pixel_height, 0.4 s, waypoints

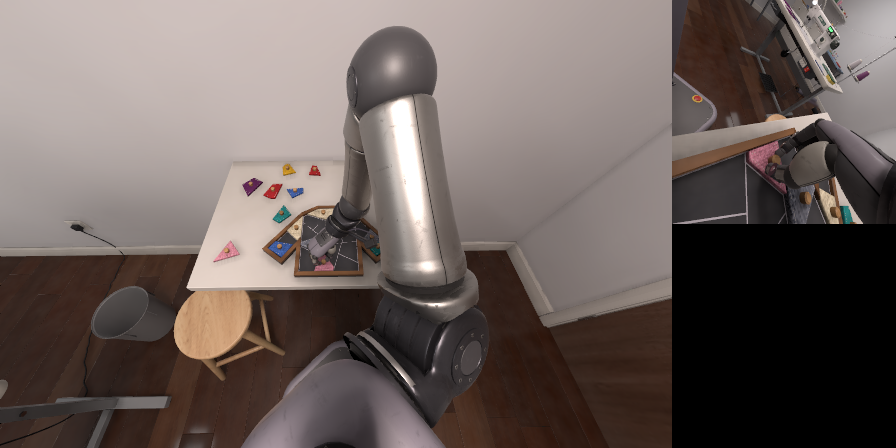R -36 572 269, 0 100 0, -87 0 -49, 4, tips 13 27 105, 13 51 105, 6 37 56, -8 35 50. Base. Head -40 55. Camera 601, 0 82 57, 100 0 0

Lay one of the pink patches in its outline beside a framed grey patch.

R319255056500500500512t500491500i500509500m500500502r500500501 B500500500 E501500
